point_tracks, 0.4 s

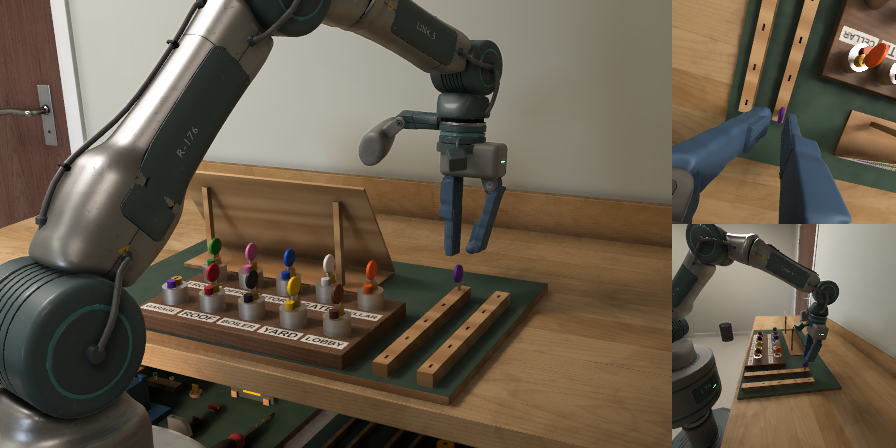R 170 32 1225, -3 98 18, -87 -11 49, 18. Camera 498, -5 -95 -30
0: (460.2, 160.5, 1.203)
1: (468.4, 247.2, 1.216)
2: (443.2, 243.8, 1.235)

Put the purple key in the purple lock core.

0: (460.5, 167.2, 1.206)
1: (468.7, 253.6, 1.219)
2: (443.5, 250.1, 1.237)
